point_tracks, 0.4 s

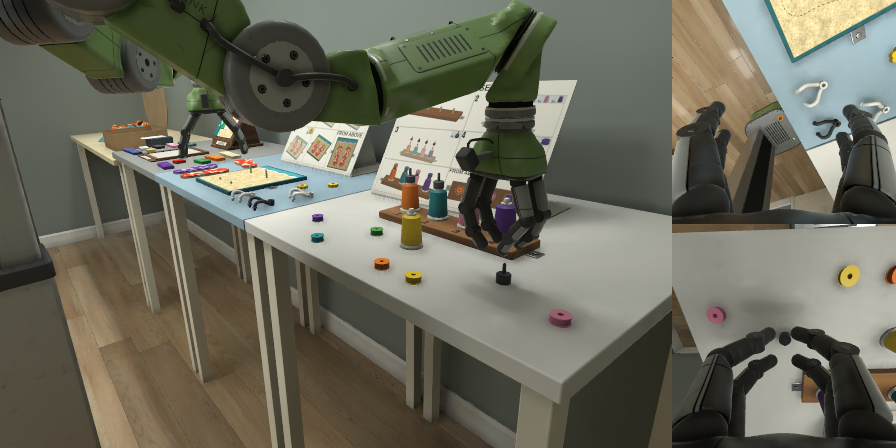R 227 21 611, 5 95 32, -59 -23 77, 16, tips 19 -16 146, 18 16 147, -18 16 147, -18 -16 147. L -302 -183 1096, 5 95 32, 99 -9 12, 126, tips 18 74 147, 18 -74 147, -18 -74 147, -18 74 147. Base. Camera 297, -5 -95 -32
0: (506.0, 151.3, 0.573)
1: (511.3, 241.7, 0.597)
2: (488.4, 235.1, 0.625)
3: (0.019, -0.016, 0.146)
4: (0.018, 0.016, 0.147)
5: (-0.018, 0.016, 0.147)
6: (-0.018, -0.016, 0.147)
10: (206.1, 98.6, 1.058)
11: (242.8, 146.9, 1.104)
12: (182.3, 151.0, 1.087)
13: (0.018, 0.074, 0.147)
14: (0.018, -0.074, 0.147)
15: (-0.018, -0.074, 0.147)
16: (-0.018, 0.074, 0.147)
base: (0.000, 0.000, 0.000)

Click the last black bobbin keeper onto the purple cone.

0: (502.5, 175.9, 0.583)
1: (507.9, 263.9, 0.607)
2: (485.4, 256.3, 0.635)
3: (0.019, -0.016, 0.147)
5: (-0.018, 0.017, 0.146)
10: (206.1, 98.5, 1.057)
11: (242.8, 146.9, 1.104)
12: (182.3, 150.9, 1.087)
